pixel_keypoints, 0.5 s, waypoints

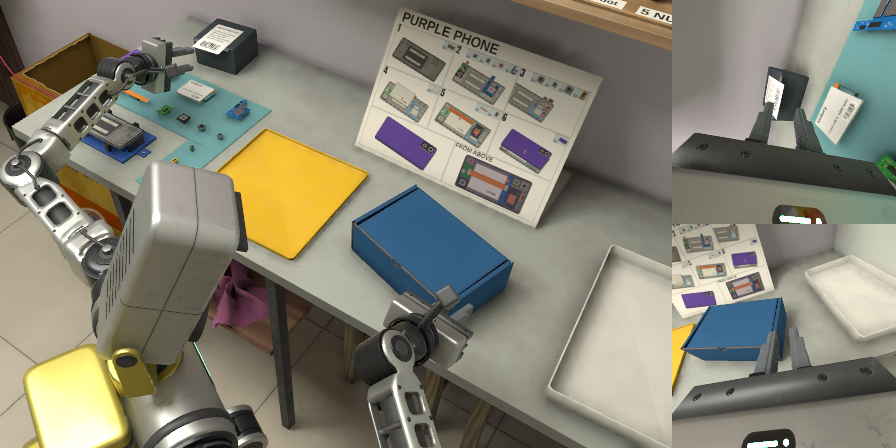R 184 126 1000, 59 -21 78, 76 48 -44, 16. L -344 -381 1538, 53 -34 78, -17 86 49, 30. Base. Camera 973, 1 -68 -73

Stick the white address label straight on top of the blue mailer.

R581663501609612502632633500 L321259527358262525359232525 B500500500
